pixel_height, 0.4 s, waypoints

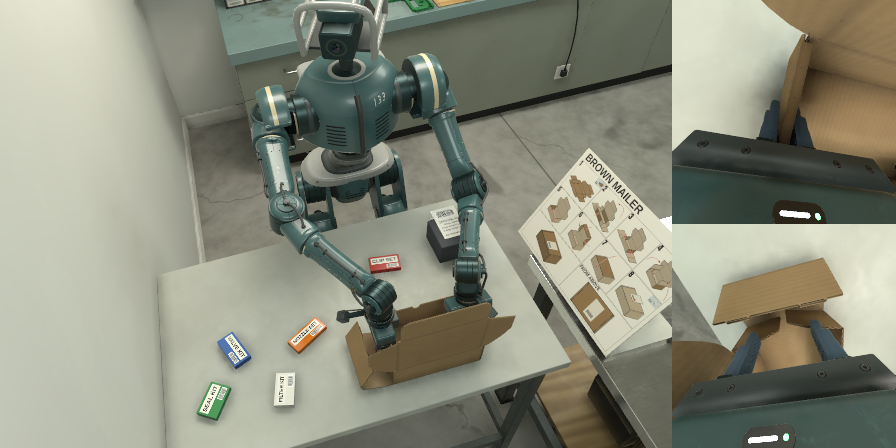R 18 1197 632, -1 100 0, -25 -1 97, 70. L 252 1260 678, 7 95 -31, -97 -1 -25, 15. Base. Camera 1284, -6 76 65, 100 8 0

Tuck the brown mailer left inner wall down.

R378342084500500500501 L468335018495500498500 B500500500
